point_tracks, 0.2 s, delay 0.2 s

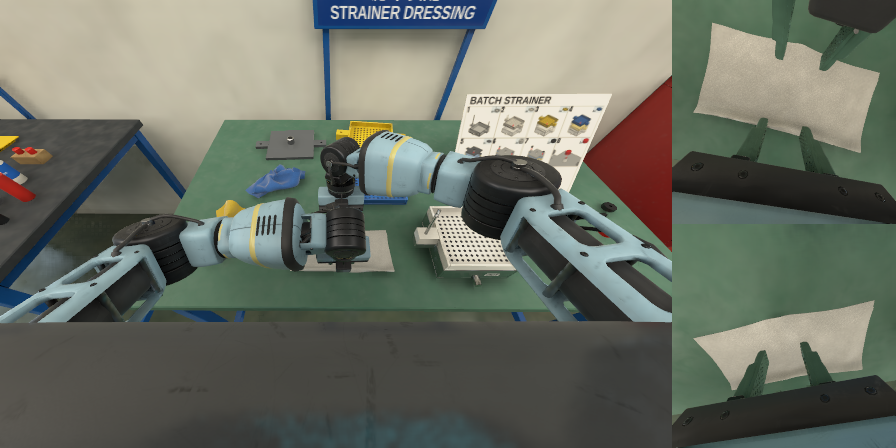R 13 10 630, 1 76 65, 100 -3 2, 45. L 14 91 573, -1 36 93, 100 -3 2, 45. Base. Head 0 54. Camera 572, 0 -58 -81
0: (339.9, 189.9, 0.552)
1: (328.1, 226.8, 0.629)
2: (351.2, 226.2, 0.631)
10: (342.1, 246.2, 0.461)
11: (353.1, 258.2, 0.573)
12: (327.8, 259.1, 0.572)
base: (0.000, 0.000, 0.000)
head: (-0.001, 0.950)

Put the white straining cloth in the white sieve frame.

0: (340.1, 190.7, 0.554)
1: (328.1, 227.3, 0.631)
2: (351.1, 226.9, 0.632)
10: (342.7, 246.6, 0.462)
11: (353.6, 258.4, 0.575)
12: (328.4, 259.3, 0.574)
head: (-0.003, 0.950)
